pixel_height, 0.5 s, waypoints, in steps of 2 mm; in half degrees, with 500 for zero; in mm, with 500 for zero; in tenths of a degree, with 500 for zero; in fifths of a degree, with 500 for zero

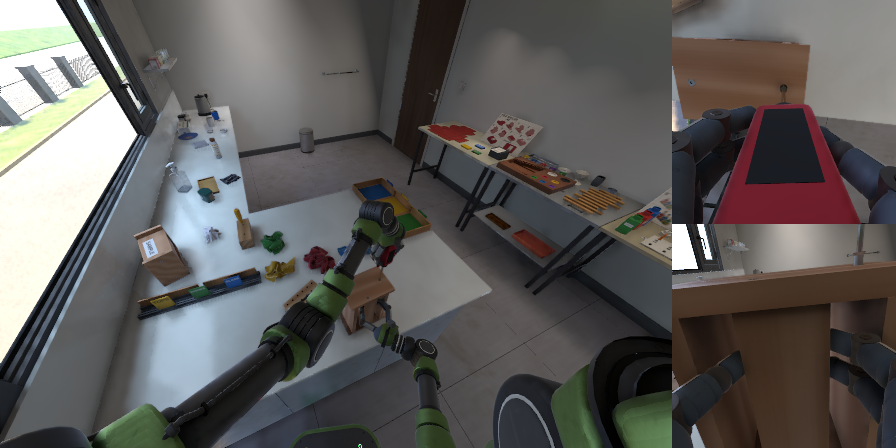R 130 824 414, -42 0 91, 91 0 42, 53, tips 0 -34 144, 12 36 146, -12 37 146. L 173 629 493, -1 100 -2, 92 2 40, 35, tips 0 27 144, 12 -27 146, -12 -24 146. Base. Head -6 43. Camera 1827, 0 69 73, 100 0 0

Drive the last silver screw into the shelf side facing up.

R369304501500500500485t500537487i500468489m500468491 L383259592500503500485t500464483i500530489m500528489 B500500500
